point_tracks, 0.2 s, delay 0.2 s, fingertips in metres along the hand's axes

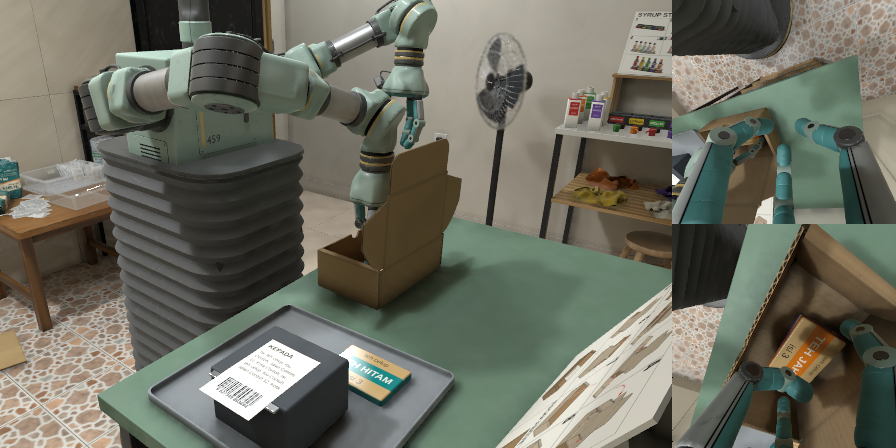R 70 42 958, -1 93 38, 77 24 -59, 99, tips 0 21 110, 66 38 147, -66 38 147. L 135 -175 1090, -7 96 26, 45 -20 87, 29, tips 0 23 147, 19 -11 147, -20 -11 147. Base. Camera 454, 1 -93 -38
0: (375.1, 183.7, 0.913)
1: (347.6, 237.5, 0.993)
2: (400.1, 255.0, 0.923)
3 thumb: (0.000, 0.021, 0.110)
4 index: (0.066, 0.038, 0.147)
5 middle: (-0.066, 0.038, 0.147)
10: (405.8, 80.3, 1.059)
11: (403.5, 138.8, 1.111)
12: (395.4, 140.2, 1.068)
13 thumb: (0.000, 0.023, 0.147)
14 index: (0.019, -0.011, 0.147)
15 middle: (-0.020, -0.011, 0.147)
base: (0.000, 0.000, 0.000)

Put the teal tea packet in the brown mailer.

0: (336.9, 151.0, 0.858)
1: (307.6, 211.0, 0.934)
2: (364.9, 226.4, 0.873)
5 middle: (-0.065, 0.038, 0.147)
10: (405.5, 80.1, 1.059)
11: (403.3, 138.6, 1.112)
12: (395.2, 140.1, 1.069)
14 index: (0.020, -0.011, 0.147)
15 middle: (-0.021, -0.011, 0.147)
